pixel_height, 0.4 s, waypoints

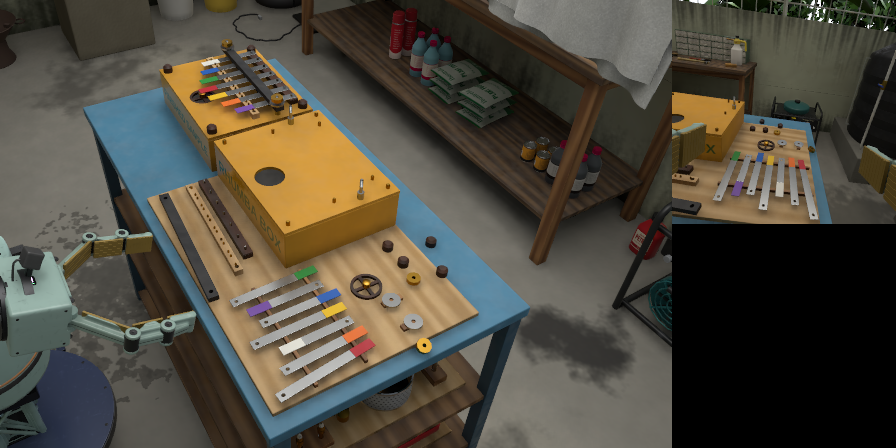R -231 769 694, 83 27 49, 51 0 -86, 176. Base. Camera 1072, 2 68 73, 100 -3 0

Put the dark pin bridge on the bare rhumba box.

R181249290488500521500 B500500500
